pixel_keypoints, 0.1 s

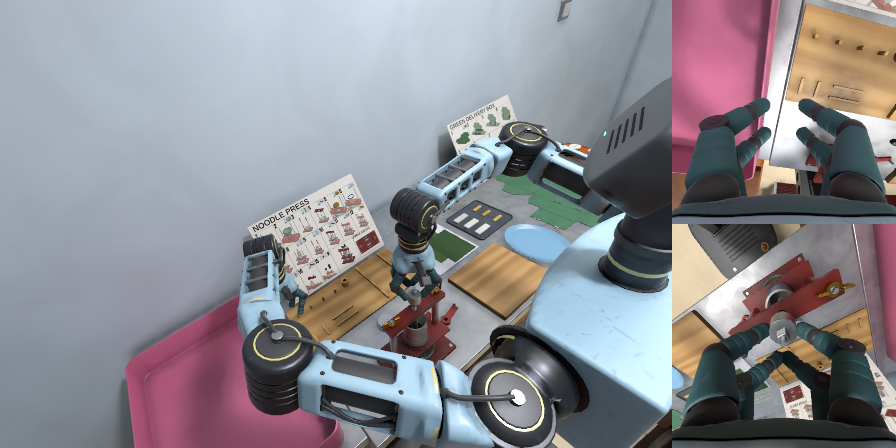R 171 144 714, 13 77 62, -99 17 0, 23, tips 18 -20 130, 19 19 131, -19 3 131, -19 -7 130. L -123 231 824, 17 77 61, 69 -54 49, 28, tips 18 22 131, 19 -22 131, -19 -23 131, -19 23 131. Base. Camera 832, -17 -78 -61

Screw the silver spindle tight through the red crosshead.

R575538501581592500569596500t500517494i500472486m500473481r500526484 L439585500460620502444642498t500500500i500500500m500500500r500500500 B500500500
